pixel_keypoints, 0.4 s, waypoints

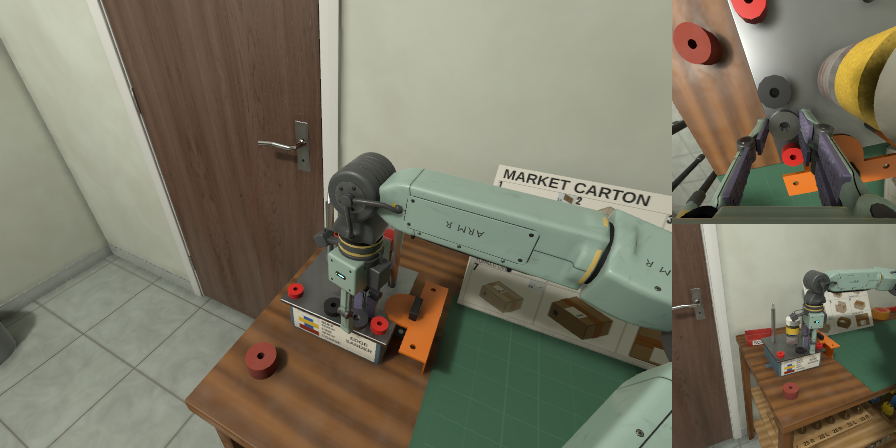R 35 152 545, 0 82 58, 67 -43 60, 38. Base. Head 22 35. Camera 545, 0 -82 -58

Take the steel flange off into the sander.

R522553500506652492532614508 B500500500 E499500
